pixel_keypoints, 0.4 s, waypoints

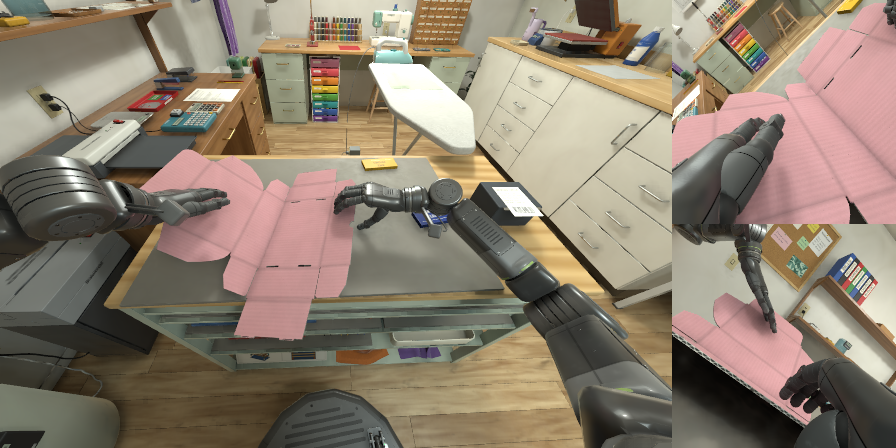R 36 -16 575, -66 44 60, -74 -51 -43, 68, tips 15 5 125, 21 88 125, 4 88 126, -13 89 122, -27 90 109. L -275 21 459, -3 64 76, -12 76 -64, 30, tips 55 -104 74, 26 -143 96, 5 -154 102, -18 -145 97, -39 -121 88. Base. Head -9 39. Camera 467, 3 -67 -74

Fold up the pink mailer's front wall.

R535451506513501508487472501t500500500i500500500m500500500r500500500l500500500 L375454518389538497404508510t500500500i500500500m500499499r500501500l500501500 B500500500
